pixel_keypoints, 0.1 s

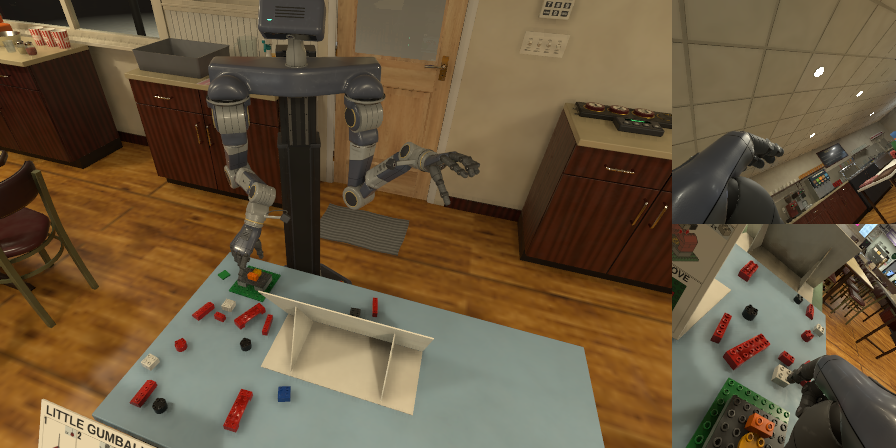R -276 137 1223, -4 80 60, -43 53 -73, 70, tips 15 -11 123, 15 105 124, 7 43 74, -10 40 66, -21 39 60. L 305 -92 959, 32 83 -45, -15 51 84, 96, tips 15 12 123, 21 -106 124, 4 -106 125, -13 -107 122, -28 -104 102. Base. Camera 955, 3 -79 -61

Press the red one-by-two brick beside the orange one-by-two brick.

R408517487418551484405572492t500512501i500489501m500500500l500500500 L598392500 B500500500
